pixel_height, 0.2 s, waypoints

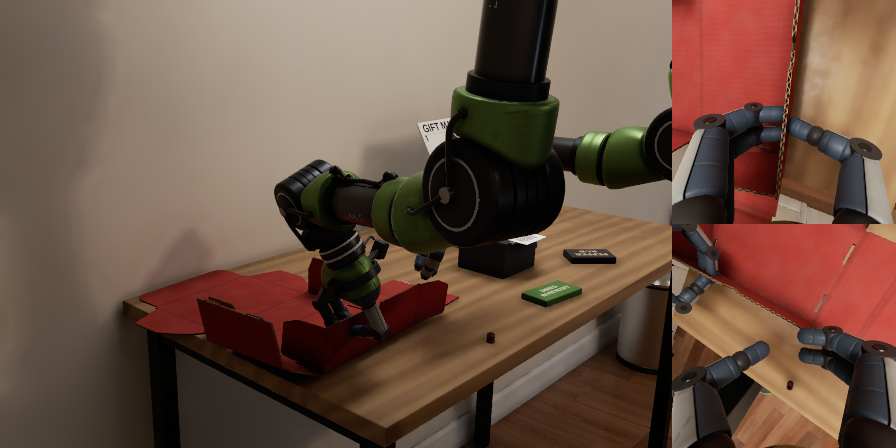R 142 400 1124, -36 93 -11, 11 15 98, 27, tips 0 -23 130, 12 21 130, -12 22 130. L 25 454 1025, 1 91 42, 76 27 -60, 0, tips 0 11 128, 12 -6 129, -12 -5 129. Base. Camera 501, 0 27 96, 100 -1 0

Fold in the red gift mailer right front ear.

R433274099478537494501t500499500i500501500m500500500 L349332046t500485489i500512492m500512492 B500500500
